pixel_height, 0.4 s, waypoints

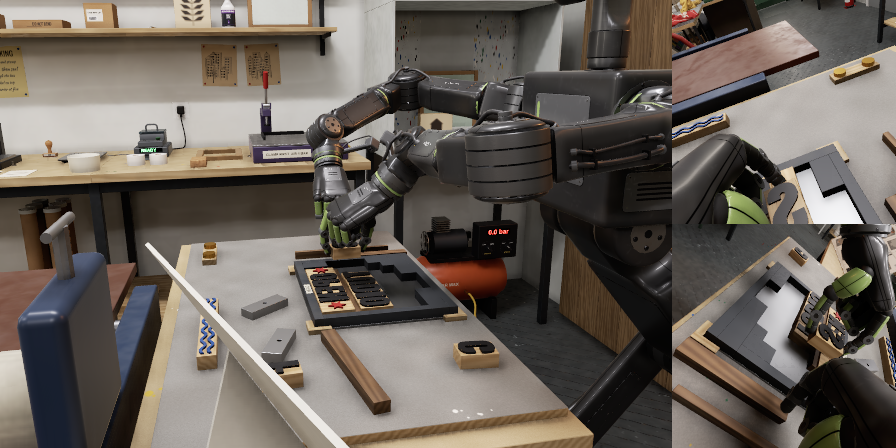R 4 324 1144, 0 100 0, 16 0 -99, 33, tips 15 13 124, 15 80 126, 6 43 74, -10 40 66, -21 39 59. L 11 306 989, -8 94 34, 97 0 24, 29, tips 15 -18 124, 15 -78 125, 6 -45 63, -10 -42 56, -22 -41 51. Base. Camera 386, 0 26 97, 100 2 0

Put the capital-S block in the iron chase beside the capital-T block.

R340231063500500500501t500500500i500500500m500500500r500500500l500500500 L361250068500507500485t501485498i501515498m500500500r500500500l501501501 B500500500
